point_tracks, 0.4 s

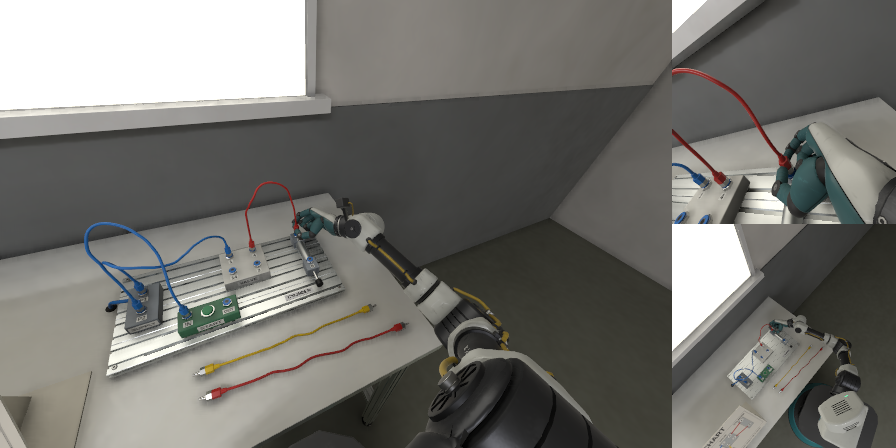R -124 22 739, -87 48 9, -30 -67 68, 2, tips 19 35 105, 18 59 108, 7 45 63, -10 43 56, -22 42 51. Base. Head -41 36. Camera 565, 7 -76 -65
0: (328.3, 210.5, 0.728)
1: (292.8, 233.1, 0.731)
2: (291.4, 227.9, 0.746)
3: (0.019, 0.035, 0.105)
4: (0.018, 0.059, 0.108)
5: (0.007, 0.045, 0.063)
6: (-0.010, 0.043, 0.056)
7: (-0.022, 0.042, 0.051)
base: (0.000, 0.000, 0.000)
head: (-0.715, 0.620)

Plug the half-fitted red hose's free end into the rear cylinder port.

0: (328.2, 215.4, 0.737)
1: (293.2, 237.7, 0.741)
2: (291.9, 232.9, 0.754)
3: (0.021, 0.057, 0.092)
4: (0.024, 0.036, 0.089)
7: (-0.022, 0.041, 0.051)
